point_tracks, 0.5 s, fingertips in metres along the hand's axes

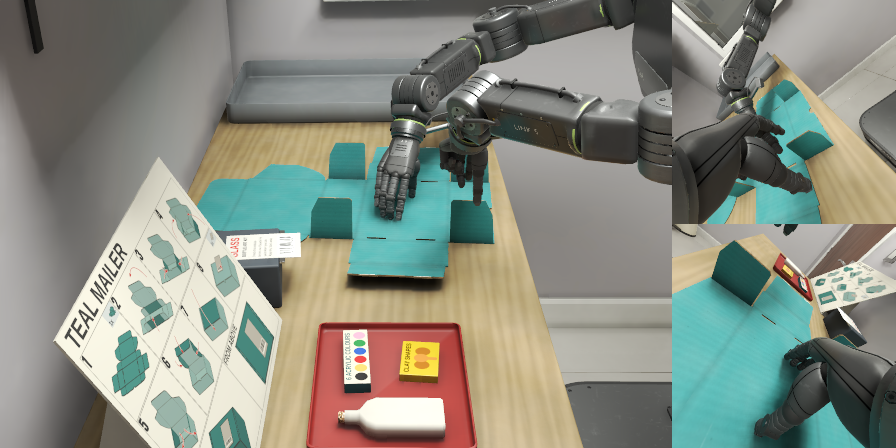R 123 -37 1586, 1 89 45, -37 42 -83, 81, tips 13 -7 103, 18 89 104, 4 88 105, -10 90 103, -23 87 86. L 210 -56 1374, 3 88 47, 5 46 -88, 57, tips 18 -8 107, 20 -89 104, 4 -64 104, -8 -33 53, -18 -32 47. Camera 719, -3 -89 -46
0: (404.9, 140.5, 1.532)
1: (411.4, 191.6, 1.628)
2: (394.6, 214.0, 1.544)
3 thumb: (0.013, -0.007, 0.103)
4 index: (0.018, 0.089, 0.104)
5 middle: (0.004, 0.088, 0.105)
6 ring: (-0.010, 0.090, 0.103)
7 little: (-0.023, 0.087, 0.086)
10: (472.0, 114.9, 1.318)
11: (473.4, 197.7, 1.340)
12: (464.2, 176.8, 1.408)
13 thumb: (0.018, -0.008, 0.107)
14 index: (0.020, -0.089, 0.104)
15 middle: (0.004, -0.064, 0.104)
16 ring: (-0.008, -0.033, 0.053)
17 little: (-0.018, -0.032, 0.047)

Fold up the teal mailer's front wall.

0: (404.6, 144.9, 1.536)
1: (411.9, 194.7, 1.633)
2: (395.2, 218.2, 1.551)
3 thumb: (0.014, -0.006, 0.103)
5 middle: (0.003, 0.087, 0.106)
7 little: (-0.023, 0.088, 0.085)
10: (471.4, 115.1, 1.319)
11: (474.4, 201.3, 1.330)
12: (462.3, 173.9, 1.419)
13 thumb: (0.013, 0.011, 0.104)
14 index: (0.020, -0.089, 0.105)
15 middle: (0.006, -0.090, 0.106)
16 ring: (-0.008, -0.033, 0.055)
17 little: (-0.018, -0.033, 0.050)
